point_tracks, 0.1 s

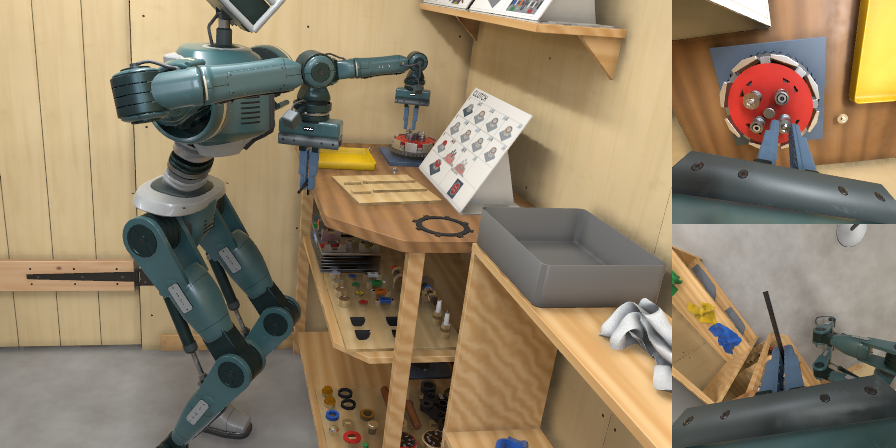R -53 -78 1228, -8 93 35, -98 -13 13, 4. L 244 -326 2176, -7 94 34, -98 -14 16, 15. Base. Camera 1388, 7 -93 -35
0: (310.7, 117.9, 1.187)
1: (313.0, 182.1, 1.227)
2: (300.5, 180.6, 1.230)
10: (412.7, 88.3, 2.135)
11: (403.3, 124.1, 2.178)
12: (413.9, 125.3, 2.173)
base: (0.000, 0.000, 0.000)

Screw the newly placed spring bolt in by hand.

0: (310.7, 117.8, 1.187)
1: (312.0, 181.9, 1.227)
2: (301.4, 180.6, 1.230)
10: (412.7, 88.6, 2.135)
11: (405.3, 124.6, 2.178)
12: (411.8, 125.4, 2.174)
